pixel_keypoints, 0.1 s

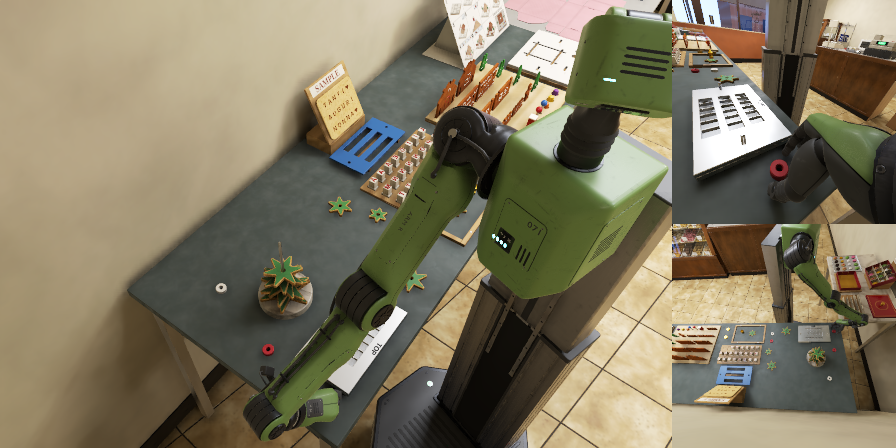R -37 388 1177, -5 27 96, 100 -6 7, 28, tips 16 17 125, 15 76 125, 6 44 74, -10 40 66. Base. Camera 1159, 1 -65 -76

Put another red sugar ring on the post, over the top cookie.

R484761502476757502489756501t499512500i500489500m500499500r501500500 B500500500
